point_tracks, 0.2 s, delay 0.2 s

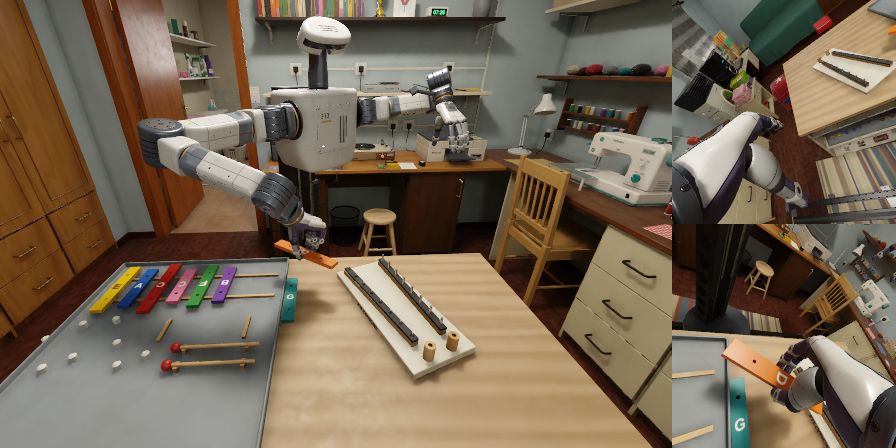R -81 72 789, 0 89 45, 56 -37 74, 26, tips 15 26 125, 24 67 126, 7 67 126, -10 42 56, -22 42 51. L 361 -260 1007, 1 89 45, -26 -43 86, 96, tips 15 12 123, 21 -106 124, 4 -106 125, -13 -107 122, -28 -104 102. Base. Camera 533, -1 -89 -45
0: (301.8, 208.6, 0.735)
1: (298.4, 254.4, 0.772)
2: (309.4, 246.7, 0.806)
3: (0.015, 0.026, 0.125)
4: (0.024, 0.067, 0.126)
5: (0.007, 0.067, 0.126)
6: (-0.010, 0.042, 0.056)
7: (-0.022, 0.042, 0.051)
10: (448.8, 106.9, 0.953)
11: (433.5, 141.7, 1.057)
12: (453.5, 149.1, 0.957)
13: (0.015, 0.012, 0.123)
14: (0.021, -0.106, 0.124)
15: (0.004, -0.106, 0.125)
16: (-0.013, -0.107, 0.122)
17: (-0.028, -0.104, 0.102)
base: (0.000, 0.000, 0.000)

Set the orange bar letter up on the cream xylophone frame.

0: (325.5, 208.0, 0.738)
1: (324.3, 252.9, 0.778)
2: (327.8, 246.9, 0.804)
3: (0.016, 0.039, 0.122)
4: (0.023, 0.061, 0.124)
5: (0.006, 0.061, 0.123)
10: (448.8, 107.0, 0.953)
11: (433.6, 141.8, 1.057)
12: (453.5, 149.1, 0.957)
